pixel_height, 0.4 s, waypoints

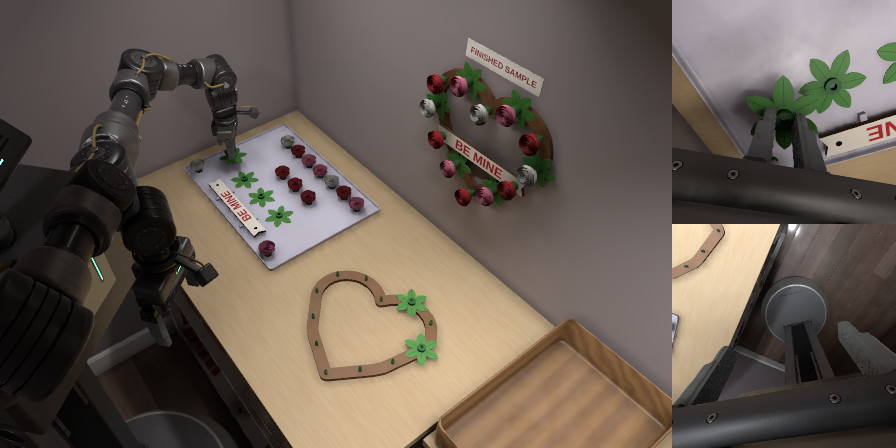R -273 772 548, 0 100 0, -22 0 -98, 110. L -341 1122 1375, 0 100 0, 2 0 -100, 18. Base. Camera 1190, -1 72 69, 100 2 0

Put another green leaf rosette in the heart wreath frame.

R178307418 L260174075499494500482
